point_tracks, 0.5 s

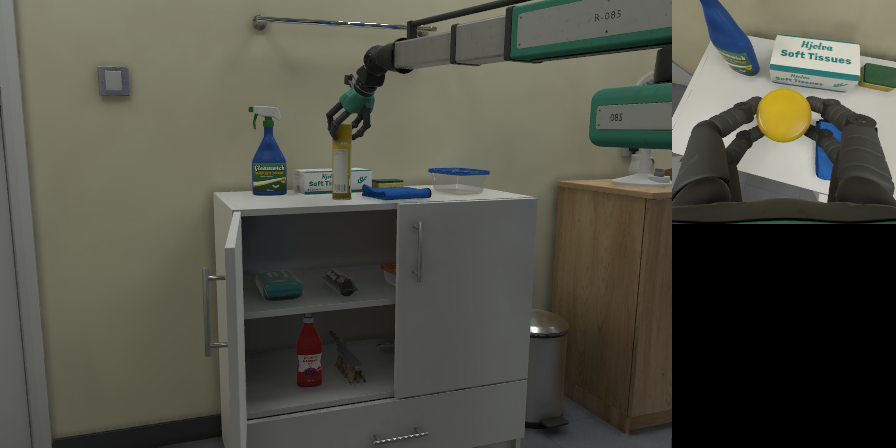R 19 -262 1624, -36 63 69, 84 -9 53, 43, tips 20 -29 146, 18 30 146, -18 30 145, -18 -30 146. Camera 1048, 0 -99 -16
0: (358.2, 97.8, 1.542)
1: (332.3, 130.9, 1.608)
2: (350.9, 130.7, 1.641)
3: (0.020, -0.029, 0.146)
4: (0.018, 0.030, 0.146)
5: (-0.018, 0.030, 0.145)
6: (-0.018, -0.030, 0.146)

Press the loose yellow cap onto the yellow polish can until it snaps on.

0: (358.6, 99.5, 1.542)
1: (335.5, 133.5, 1.609)
2: (349.9, 133.4, 1.635)
3: (0.019, -0.006, 0.138)
4: (0.018, -0.005, 0.132)
5: (-0.018, -0.004, 0.132)
6: (-0.018, 0.005, 0.133)
